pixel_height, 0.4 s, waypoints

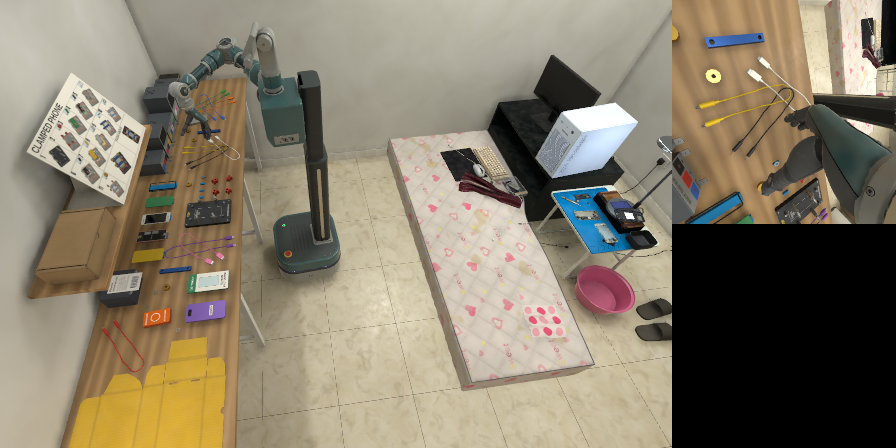R -703 1155 1419, -28 81 -52, 68 55 48, 96, tips 15 -12 123, 21 106 124, 4 106 125, -13 107 122, -28 104 102. Base. Camera 1305, -1 80 60, 100 1 0

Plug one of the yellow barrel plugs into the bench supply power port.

R198128149551466513500t500500500i500500500m500500500r500500500l500500500
